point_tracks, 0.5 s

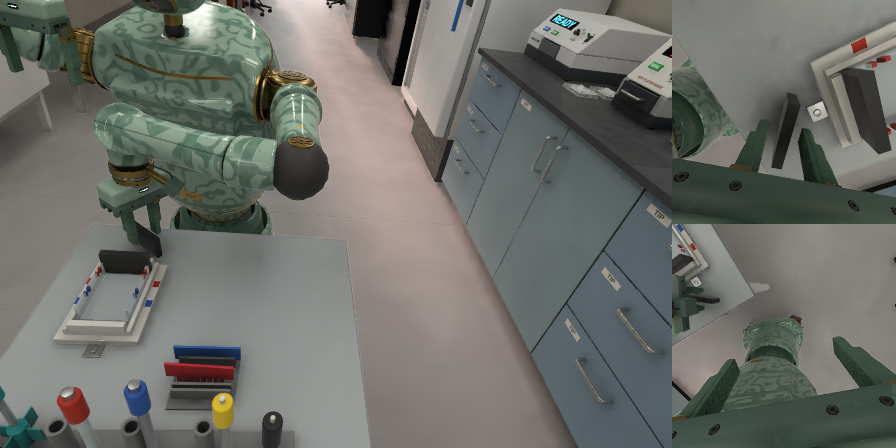R -517 -273 720, -13 79 60, -97 -23 10, 110. L -364 15 768, -13 79 60, -57 43 -70, 36. Base. Camera 559, 13 -79 -60
0: (21.8, -6.4, 0.647)
1: (77.6, 77.0, 0.713)
2: (12.0, 62.8, 0.726)
10: (133.1, 176.7, 0.697)
11: (129.7, 237.7, 0.749)
12: (156.4, 224.6, 0.788)
base: (0.000, 0.000, 0.000)

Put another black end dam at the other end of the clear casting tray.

0: (21.8, -6.3, 0.647)
1: (77.6, 77.0, 0.713)
2: (12.0, 62.8, 0.726)
10: (133.2, 177.6, 0.697)
11: (136.7, 235.1, 0.759)
12: (150.0, 228.5, 0.779)
